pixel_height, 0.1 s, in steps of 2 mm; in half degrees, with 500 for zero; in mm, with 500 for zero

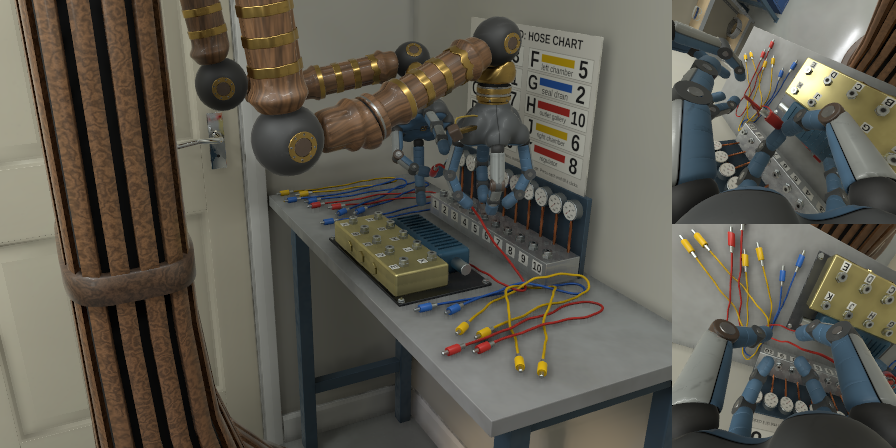R 267 451 1208, 0 100 -3, 1 3 100, 53, tips 0 -36 179, 36 0 179, 0 36 179, -36 0 179. L 183 452 1353, 9 71 -70, -99 0 -13, 0, tips 0 9 161, 116 0 177, 0 -10 164, -116 0 176. Camera 1485, -1 38 93, 100 3 0

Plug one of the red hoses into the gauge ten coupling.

R483192522511507503499t500500500i500500500m500500500r500500500 L431175517499500500500t500485486i500500500m500529472r500500500
